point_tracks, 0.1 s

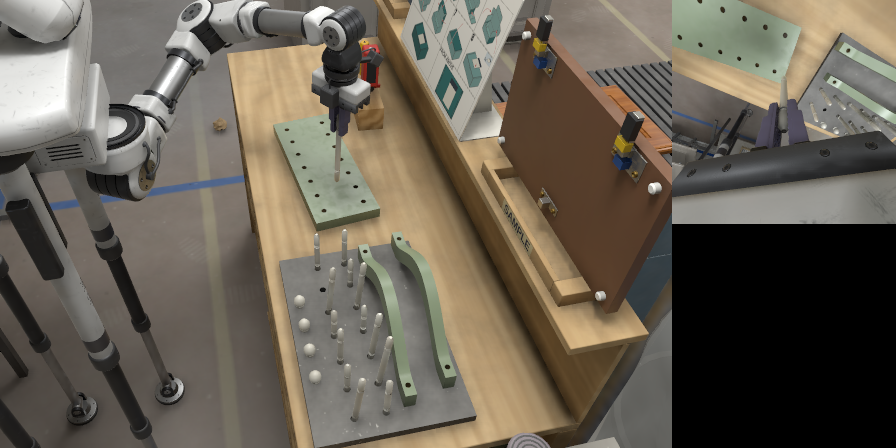R 7 -199 1281, -3 68 74, 78 48 -41, 11. Camera 1079, 0 -69 -72
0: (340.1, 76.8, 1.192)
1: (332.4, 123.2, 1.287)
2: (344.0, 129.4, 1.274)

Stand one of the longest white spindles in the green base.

0: (340.8, 67.9, 1.244)
1: (335.7, 114.6, 1.336)
2: (343.0, 118.3, 1.327)
